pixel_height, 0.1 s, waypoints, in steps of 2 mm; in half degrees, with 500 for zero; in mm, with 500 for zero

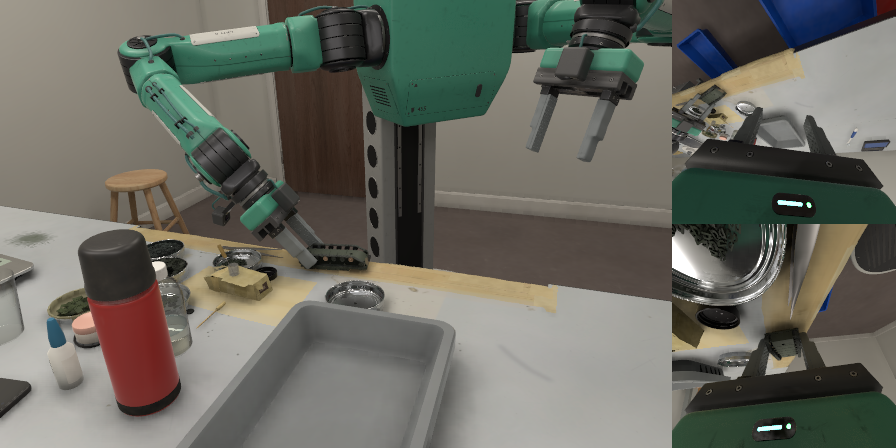R -59 350 727, 63 76 -13, 21 -1 98, 45. L 280 171 631, -35 90 -25, 58 0 -81, 62. Camera 1122, -2 38 92, 100 6 0

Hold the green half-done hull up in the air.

R311251386500500500495 L559145476501500500500
